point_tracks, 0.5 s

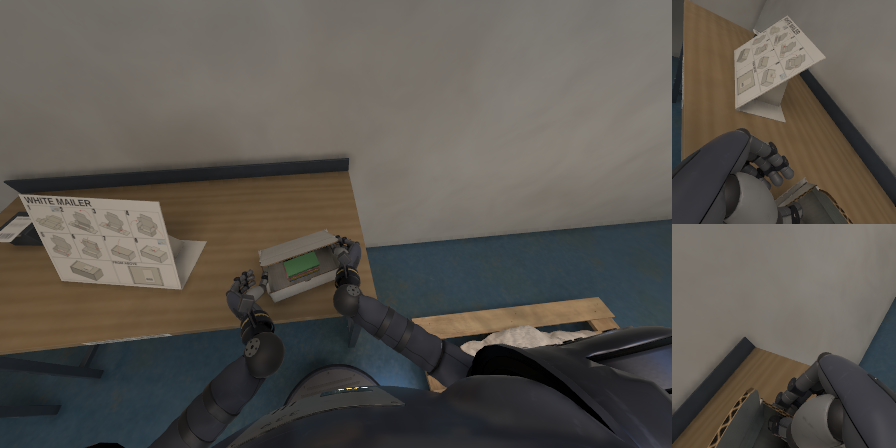R -6 51 703, -60 -38 71, 79 -39 47, 1, tips 16 38 125, 21 52 126, 4 54 126, -12 54 121, -27 50 110. L -210 137 592, 14 -47 87, 99 -3 -17, 25, tips 15 -26 124, 21 -66 126, 4 -67 126, -13 -67 121, -28 -69 109. Base. Head -12 52. Camera 1520, 0 -62 -78
0: (358.9, 257.9, 0.618)
1: (330.5, 240.7, 0.698)
2: (335.7, 237.9, 0.708)
3: (0.016, 0.038, 0.125)
4: (0.021, 0.052, 0.126)
5: (0.004, 0.054, 0.126)
6: (-0.012, 0.054, 0.121)
7: (-0.027, 0.050, 0.110)
10: (231.2, 311.9, 0.488)
11: (263.6, 274.9, 0.588)
12: (247.8, 274.7, 0.596)
13: (0.015, -0.026, 0.124)
14: (0.021, -0.066, 0.126)
15: (0.004, -0.067, 0.126)
16: (-0.013, -0.067, 0.121)
17: (-0.028, -0.069, 0.109)
base: (0.000, 0.000, 0.000)
head: (-0.202, 0.902)

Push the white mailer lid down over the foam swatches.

0: (358.8, 258.0, 0.619)
1: (330.4, 240.9, 0.699)
2: (335.4, 238.2, 0.709)
3: (0.015, 0.048, 0.122)
4: (0.021, 0.048, 0.125)
5: (0.004, 0.053, 0.125)
6: (-0.012, 0.052, 0.121)
7: (-0.028, 0.048, 0.109)
10: (201.6, 285.5, 0.481)
11: (254.3, 269.0, 0.582)
12: (226.4, 264.3, 0.606)
13: (0.015, -0.004, 0.125)
14: (0.021, -0.090, 0.126)
15: (0.004, -0.089, 0.126)
16: (-0.013, -0.089, 0.121)
17: (-0.027, -0.092, 0.108)
